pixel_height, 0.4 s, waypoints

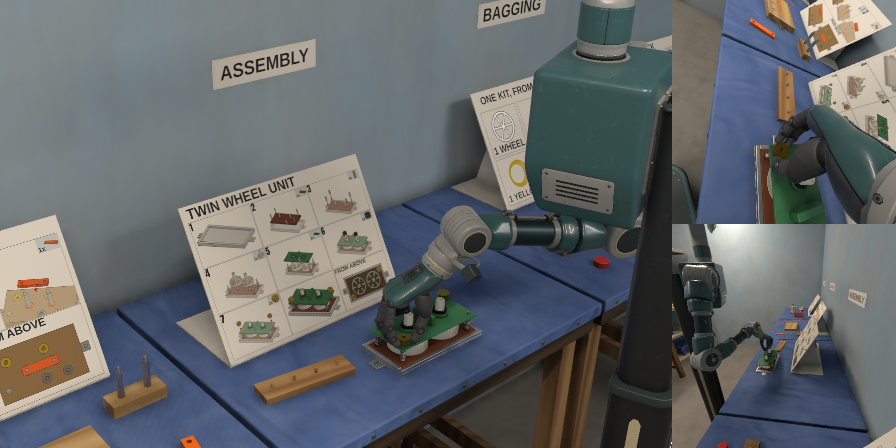R 130 913 1378, 0 100 -1, -99 0 -16, 18, tips 15 30 124, 23 63 126, 6 63 125, -10 41 59, -21 41 53. Base. Camera 980, 0 45 89, 100 -1 0

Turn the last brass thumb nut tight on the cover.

R403336067501462500504t500497500i500503500m500503500r500500501l501500501 B500500500
